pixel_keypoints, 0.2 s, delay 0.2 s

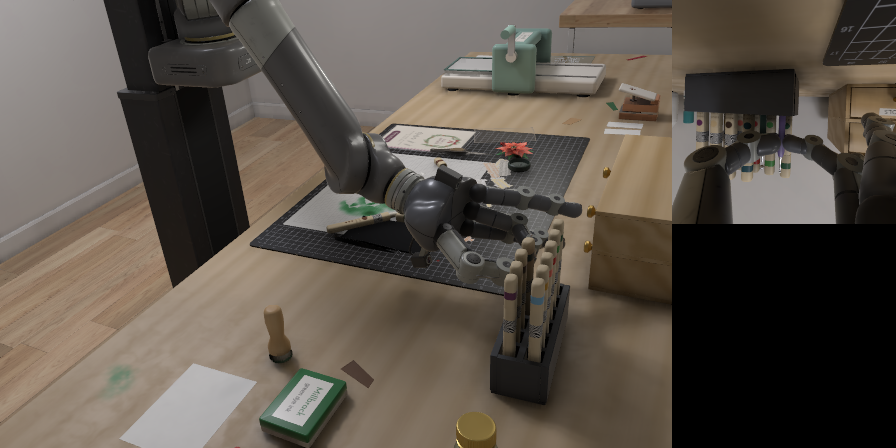R 241 49 778, 76 49 -42, 63 -44 64, 1, tips 0 -16 158, 30 106 171, 0 8 161, -30 106 171. Camera 522, -11 -88 -47

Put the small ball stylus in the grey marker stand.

R610487500686564497695549502t500496500i500500500m500504500r500500500
